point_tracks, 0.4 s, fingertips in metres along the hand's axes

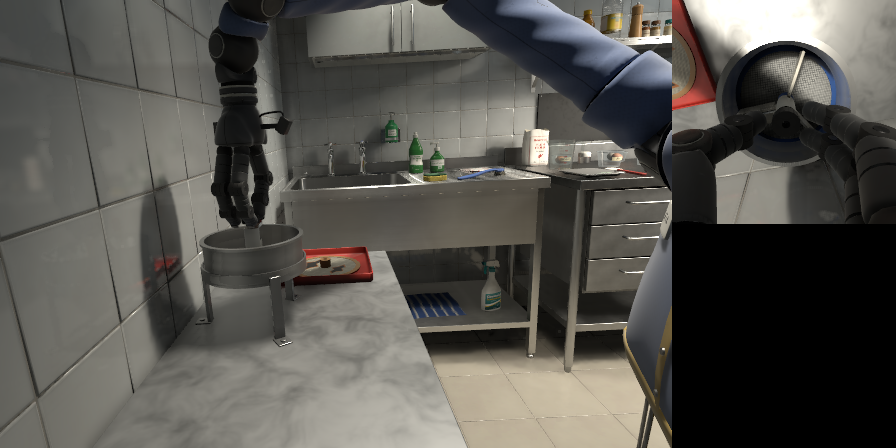R -148 -22 707, 5 97 22, -27 23 -93, 36, tips 0 -30 177, 15 28 178, -15 29 178. Camera 1147, -5 -97 -22
0: (242.3, 139.7, 0.680)
1: (256.8, 207.2, 0.733)
2: (241.7, 213.8, 0.681)
3 thumb: (0.000, -0.030, 0.177)
4 index: (0.015, 0.028, 0.178)
5 middle: (-0.015, 0.029, 0.178)

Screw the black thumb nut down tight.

0: (241.3, 139.7, 0.680)
1: (243.2, 208.4, 0.730)
2: (254.1, 212.9, 0.682)
